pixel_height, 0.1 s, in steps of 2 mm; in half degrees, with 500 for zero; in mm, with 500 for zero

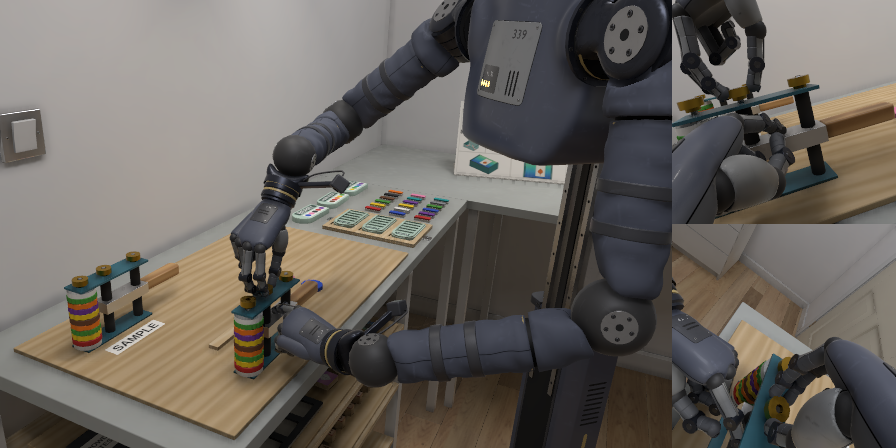R -99 427 850, 0 100 0, -49 0 -87, 18, tips 15 29 124, 24 62 125, 7 63 126, -10 43 56, -22 42 51. L -45 530 851, -24 73 65, 77 54 -33, 0, tips 33 -78 94, 29 -110 122, 6 -40 64, -10 -37 59, -22 -38 54. Camera 1423, 1 35 94, 100 -4 0

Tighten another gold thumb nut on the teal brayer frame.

R263284498500553500485t502514496i499495498m500493497r500500500l500500500 L298346440497500496500t500500500i493526505m500500500r500500500l501501500
